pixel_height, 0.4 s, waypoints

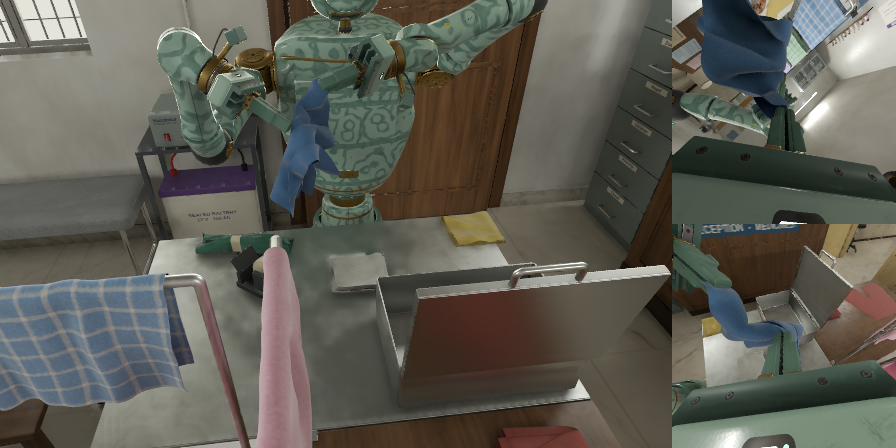R -99 325 739, 81 50 -29, -18 -25 -95, 2. L -26 283 801, -83 13 -54, 22 -81 -54, 2. Base. Camera 769, -2 59 81, 100 3 0

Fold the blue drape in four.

R282126437506504497502 L324080497531497504501 B500500500
